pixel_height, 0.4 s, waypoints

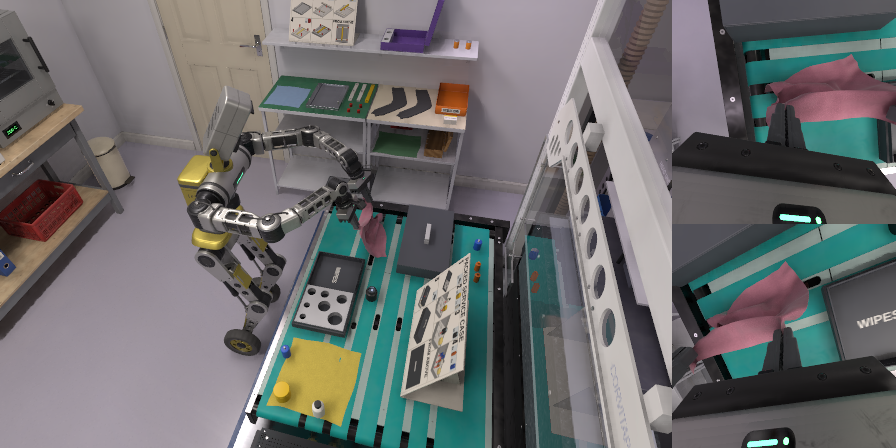R 34 1239 1203, 32 95 -3, -36 10 -93, 2. L 93 1239 1354, 39 90 -21, -55 4 -84, 1. Base. Camera 1370, -3 71 70, 100 4 0

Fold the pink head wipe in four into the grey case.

R361210220489481473498 L372183220489490485499 B499500500
